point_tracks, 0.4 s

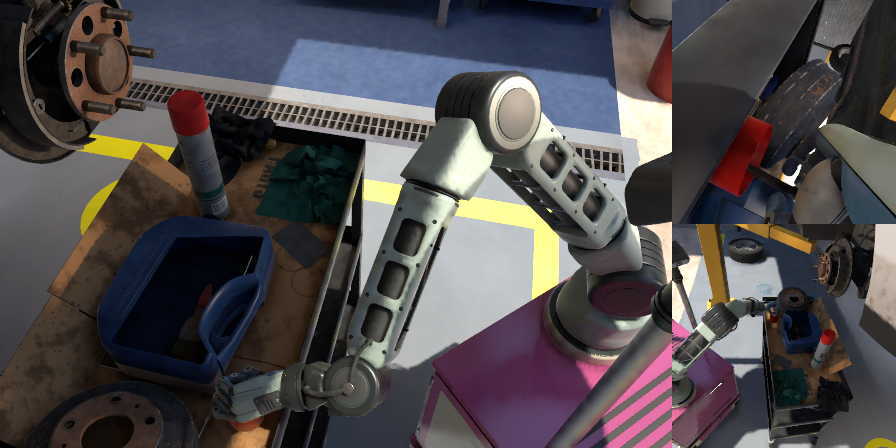R -165 241 878, -67 -23 71, -69 54 -47, 11, tips 14 23 90, 15 56 91, 5 36 62, -8 34 55, -18 33 50. Camera 1705, -1 -63 -78
0: (273.0, 419.2, 0.793)
1: (234.2, 375.1, 0.885)
2: (218.3, 388.8, 0.871)
3: (0.014, 0.023, 0.090)
4: (0.015, 0.056, 0.091)
5: (0.005, 0.036, 0.062)
6: (-0.008, 0.034, 0.055)
7: (-0.018, 0.033, 0.050)

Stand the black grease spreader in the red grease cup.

0: (289.1, 429.9, 0.767)
1: (249.6, 381.5, 0.862)
2: (228.9, 399.7, 0.843)
3: (0.014, 0.016, 0.090)
4: (0.014, 0.063, 0.091)
5: (0.005, 0.037, 0.062)
6: (-0.008, 0.033, 0.056)
7: (-0.018, 0.033, 0.049)
